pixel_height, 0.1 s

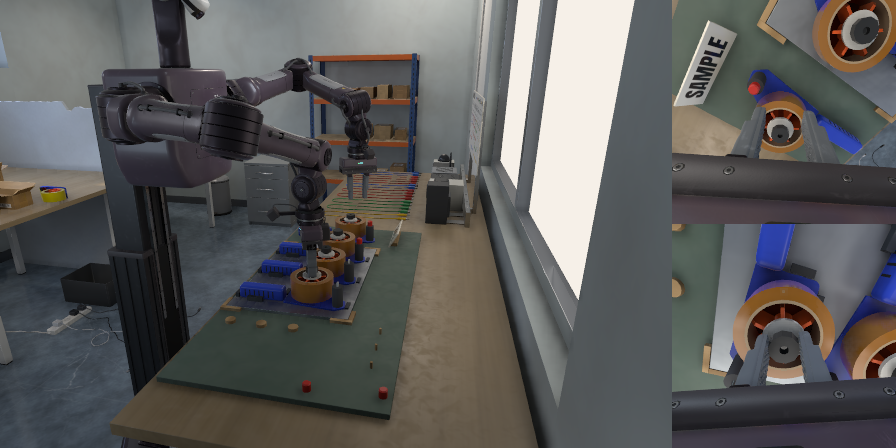R -64 457 997, 0 100 0, -13 0 99, 29. L 66 374 1378, 0 100 -1, -96 -1 -26, 36. Base. Camera 551, 0 32 95, 100 1 0

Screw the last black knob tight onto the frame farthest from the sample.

R311268094500521500515 L357194177500500500500 B500500500
